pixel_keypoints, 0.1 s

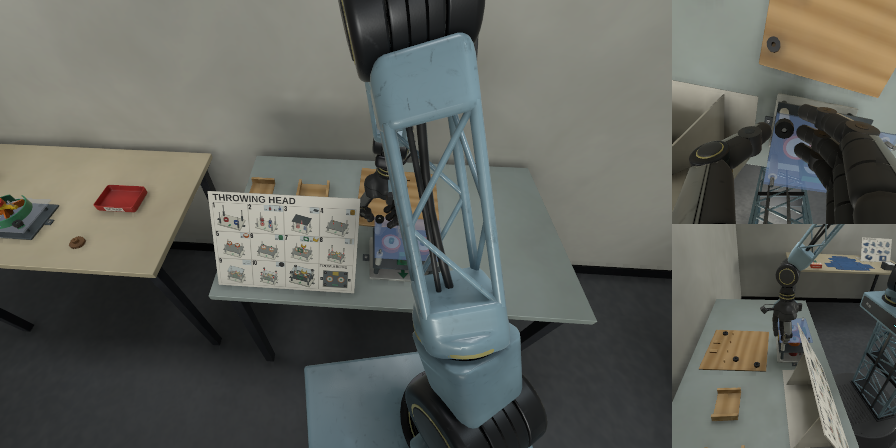R 134 -26 962, 0 62 78, 100 -6 4, 33, tips 0 -29 175, 30 27 178, 0 27 178, -30 27 178. Base. Camera 1713, 0 -62 -79

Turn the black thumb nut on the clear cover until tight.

R548444500535487500550485500t500500500i500499500m500498500r500499500 B500500500
